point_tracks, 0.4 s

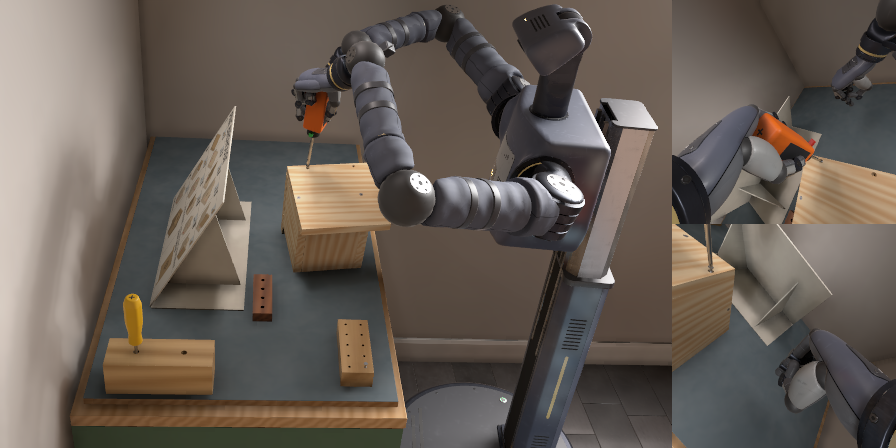R -56 -234 1942, -8 83 55, -92 15 -36, 0, tips 21 44 80, 17 48 124, 7 43 74, -10 40 66, -22 39 59. L -45 -233 1664, -15 69 71, 76 54 -36, 34, tips 27 -21 124, 23 -73 126, 6 -67 124, -10 -43 56, -22 -42 51. Base. Camera 1093, 8 -83 -55
0: (315.0, 81.1, 1.876)
1: (315.7, 126.3, 1.946)
2: (308.0, 127.2, 1.939)
3: (0.021, 0.044, 0.080)
4: (0.017, 0.048, 0.124)
5: (0.007, 0.043, 0.074)
6: (-0.010, 0.040, 0.066)
7: (-0.022, 0.039, 0.059)
10: (321.7, 63.7, 1.579)
11: (323.3, 117.7, 1.654)
12: (304.0, 105.0, 1.674)
13: (0.027, -0.021, 0.124)
14: (0.023, -0.073, 0.126)
15: (0.006, -0.067, 0.124)
16: (-0.010, -0.043, 0.056)
17: (-0.022, -0.042, 0.051)
base: (0.000, 0.000, 0.000)

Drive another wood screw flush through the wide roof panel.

0: (313.3, 81.6, 1.878)
1: (314.2, 126.7, 1.949)
2: (306.6, 127.7, 1.941)
3: (0.021, 0.045, 0.080)
4: (0.017, 0.047, 0.125)
10: (318.7, 72.4, 1.595)
11: (318.7, 124.4, 1.671)
12: (304.9, 115.5, 1.687)
13: (0.019, -0.055, 0.113)
14: (0.022, -0.053, 0.120)
15: (0.005, -0.055, 0.119)
16: (-0.011, -0.042, 0.056)
